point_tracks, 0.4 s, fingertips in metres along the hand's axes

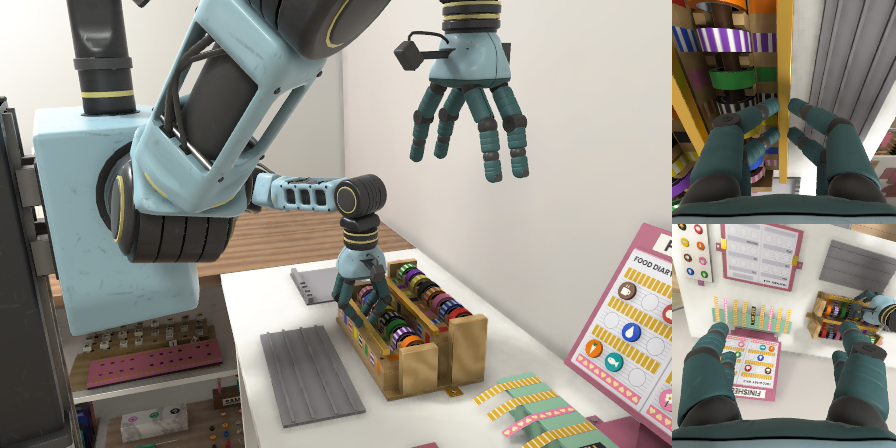R 146 -75 609, 3 95 30, -47 -26 85, 112, tips 19 -66 131, 19 66 131, -19 66 131, -19 -66 131. L 46 163 968, 2 95 30, -96 11 -26, 6, tips 19 11 130, 19 -11 131, -19 -11 131, -19 11 131. Base. Camera 532, -3 -95 -30
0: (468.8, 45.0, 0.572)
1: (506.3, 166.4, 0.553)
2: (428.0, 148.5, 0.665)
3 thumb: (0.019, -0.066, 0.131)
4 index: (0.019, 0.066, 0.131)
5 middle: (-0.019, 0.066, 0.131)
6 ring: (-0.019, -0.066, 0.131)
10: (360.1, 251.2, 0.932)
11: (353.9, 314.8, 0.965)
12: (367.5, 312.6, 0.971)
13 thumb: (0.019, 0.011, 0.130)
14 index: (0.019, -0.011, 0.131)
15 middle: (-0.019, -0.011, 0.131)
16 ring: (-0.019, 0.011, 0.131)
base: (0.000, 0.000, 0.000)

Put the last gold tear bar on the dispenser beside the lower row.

0: (468.8, 45.0, 0.572)
1: (506.4, 166.4, 0.553)
2: (428.0, 148.6, 0.665)
10: (359.7, 251.9, 0.934)
11: (355.1, 315.1, 0.968)
12: (365.6, 313.4, 0.973)
13 thumb: (0.019, -0.005, 0.122)
14 index: (0.019, 0.015, 0.117)
15 middle: (-0.019, 0.012, 0.117)
16 ring: (-0.019, -0.013, 0.118)
